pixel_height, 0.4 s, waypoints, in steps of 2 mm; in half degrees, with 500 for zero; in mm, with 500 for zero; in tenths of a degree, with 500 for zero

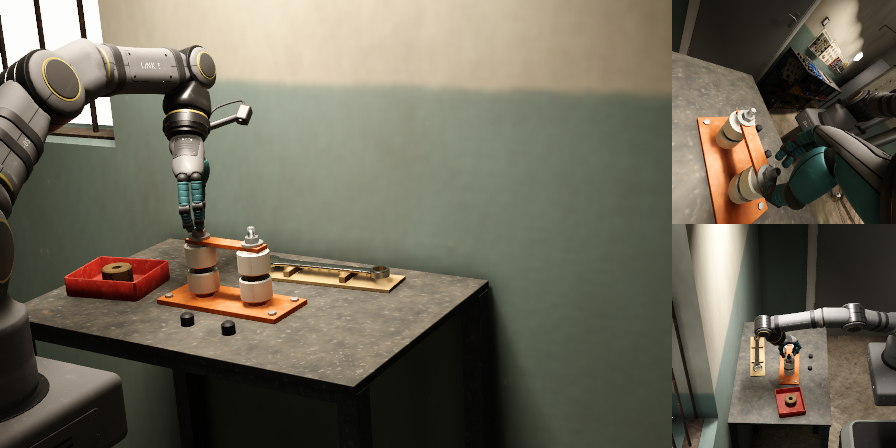R -216 401 1421, 0 100 1, -5 1 -100, 30, tips 12 18 104, 20 61 105, 6 61 105. Base. Camera 1319, -2 28 96, 100 6 0

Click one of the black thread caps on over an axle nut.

R195203470500456500501t500500500i500501500m500500500
